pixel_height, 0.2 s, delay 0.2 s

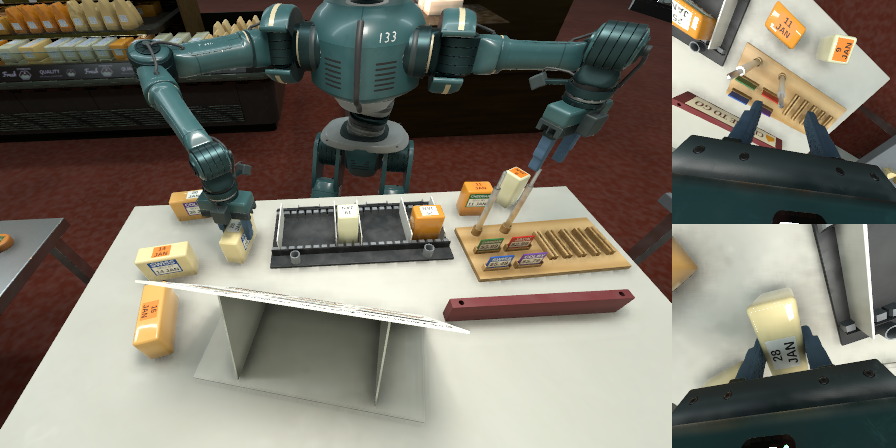R -249 540 484, 0 100 0, 99 0 -14, 45. L 427 363 516, 0 100 0, 91 0 41, 57. Base. Camera 595, -1 73 69, 100 2 0

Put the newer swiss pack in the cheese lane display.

R247213118500479500496 L547158232500501500500 B500500500
